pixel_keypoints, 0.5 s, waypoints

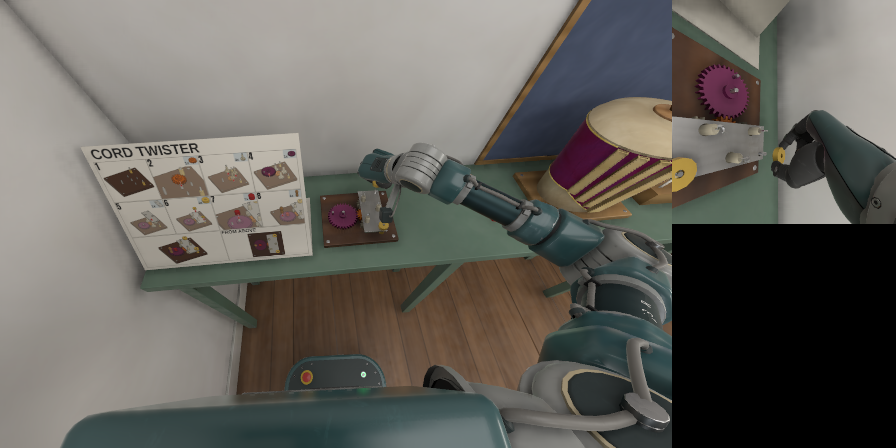R 110 -113 657, 27 11 96, -84 -46 29, 10, tips 15 29 124, 15 64 126, 7 45 63, -10 43 56, -22 42 51. Base. Camera 1361, 0 -53 -85

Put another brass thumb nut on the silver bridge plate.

R533419507541442508535437504t501512497i502489496m500500500r500499500l501500501 B500500500
